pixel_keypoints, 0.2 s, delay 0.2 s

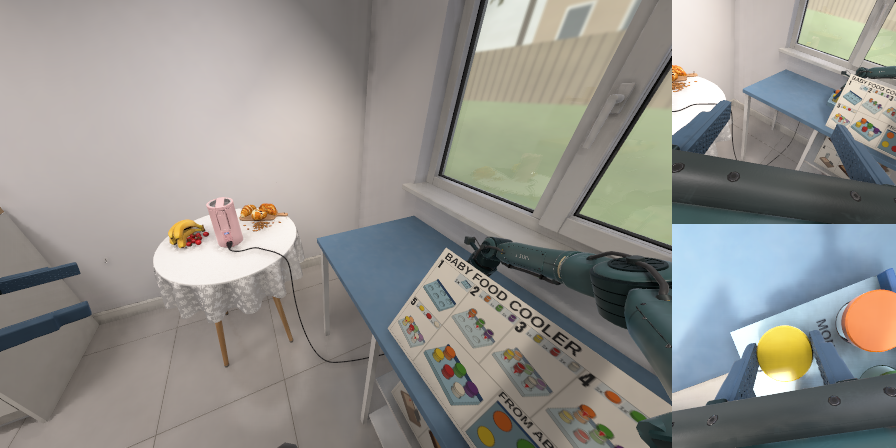R 412 201 759, -10 64 76, 97 -11 23, 55. L -388 96 329, 64 -22 74, 76 34 -55, 110. Base. Camera 1386, 0 -86 -51

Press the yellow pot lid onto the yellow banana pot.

R640562501608591499630584503 L107666507244631506235565505 B500500500
